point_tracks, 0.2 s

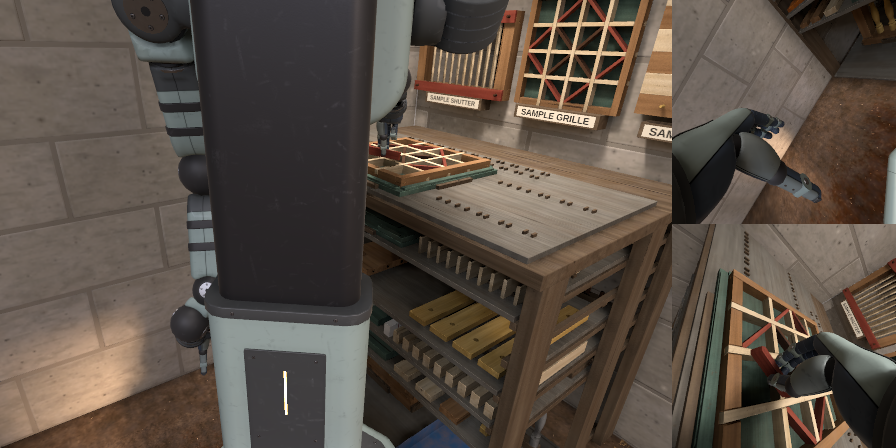R 116 -179 1021, 0 90 45, 11 -44 89, 3, tips 13 32 104, 20 48 105, 5 47 105, -8 36 46. L -305 296 955, -5 89 46, 35 45 -82, 81, tips 13 10 103, 18 -89 104, 3 -89 105, -11 -90 102. Base. Camera 1150, 3 -92 -40
0: (385.0, 98.5, 0.968)
1: (382.5, 150.6, 1.011)
2: (382.6, 147.9, 1.031)
3: (0.013, 0.032, 0.104)
4: (0.020, 0.048, 0.105)
5: (0.005, 0.047, 0.105)
6: (-0.008, 0.036, 0.046)
10: (195.5, 311.7, 0.899)
11: (202.8, 369.6, 0.913)
12: (199.0, 338.4, 0.996)
13: (0.013, 0.010, 0.103)
14: (0.018, -0.089, 0.104)
15: (0.003, -0.089, 0.105)
16: (-0.011, -0.090, 0.102)
base: (0.000, 0.000, 0.000)

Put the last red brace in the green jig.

0: (385.1, 98.5, 0.968)
1: (382.6, 150.4, 1.012)
2: (382.6, 148.1, 1.030)
3: (0.015, 0.052, 0.096)
4: (0.018, 0.039, 0.101)
5: (0.005, 0.039, 0.101)
6: (-0.008, 0.035, 0.047)
10: (195.5, 311.8, 0.899)
11: (202.7, 369.7, 0.913)
12: (198.9, 338.4, 0.996)
